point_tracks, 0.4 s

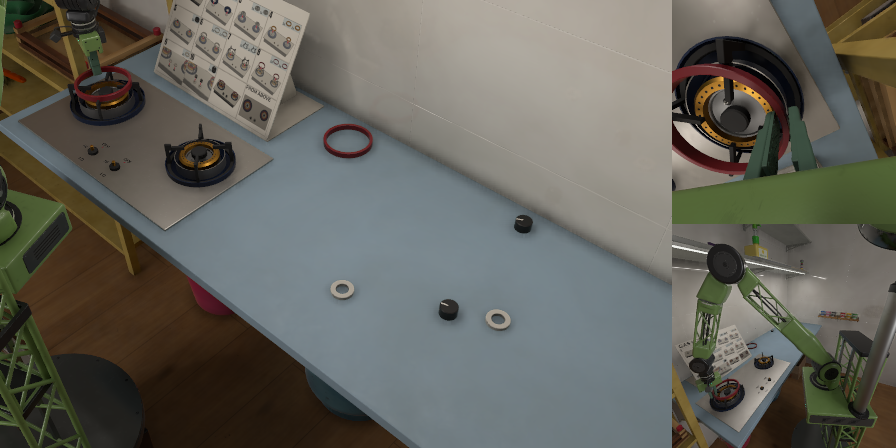R -669 -421 2070, 0 72 69, -47 -61 63, 14. Base. Camera 2077, 0 -72 -70
0: (85.9, 34.0, 1.987)
1: (97.6, 75.4, 2.060)
2: (94.3, 69.5, 2.081)
base: (0.000, 0.000, 0.000)

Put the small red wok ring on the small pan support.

0: (88.0, 24.4, 1.963)
1: (100.4, 66.9, 2.035)
2: (95.7, 60.6, 2.058)
